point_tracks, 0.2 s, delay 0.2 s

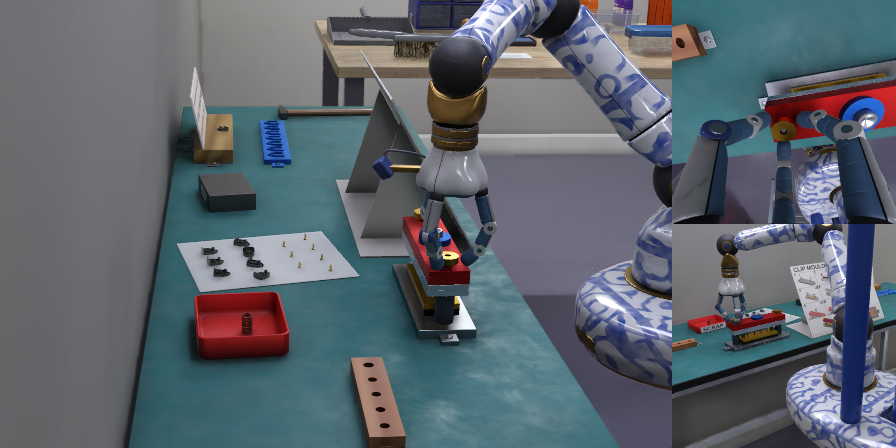R 148 39 1419, -2 94 33, 57 -26 78, 35, tips 0 -26 147, 22 12 147, -22 13 147. Base. Camera 623, 2 -94 -34
0: (451.8, 165.8, 1.379)
1: (436.2, 258.7, 1.398)
2: (456.2, 246.9, 1.441)
3: (0.000, -0.026, 0.147)
4: (0.022, 0.012, 0.147)
5: (-0.022, 0.013, 0.147)
base: (0.000, 0.000, 0.000)

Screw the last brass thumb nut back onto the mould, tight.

0: (451.8, 165.6, 1.379)
1: (433.9, 255.7, 1.407)
2: (458.5, 249.2, 1.431)
3: (0.000, -0.021, 0.147)
4: (0.017, 0.010, 0.146)
5: (-0.017, 0.010, 0.147)
